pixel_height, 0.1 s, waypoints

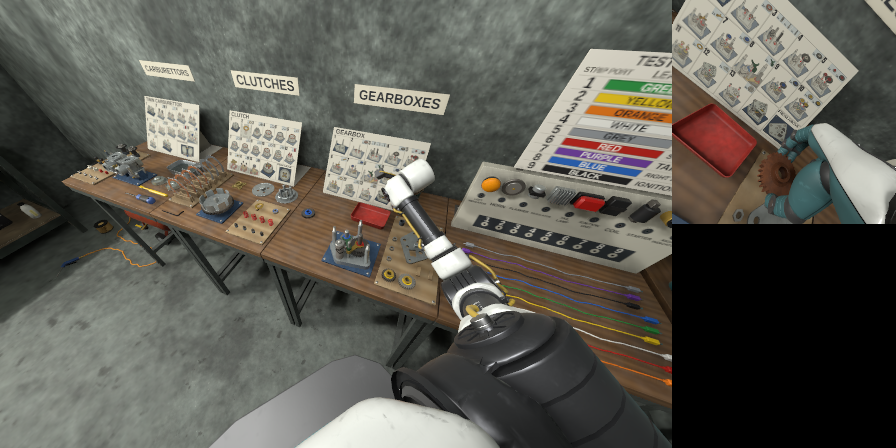R 234 539 612, 0 100 0, 32 0 95, 49, tips 15 14 124, 24 78 126, 6 78 125, -10 42 56, -22 42 51. Base. Head -29 46. Camera 688, 0 72 69, 100 0 0

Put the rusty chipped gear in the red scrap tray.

R400204150500500500486t502529493i498484497m500485496r500499501l500500500 B548482549 E502499
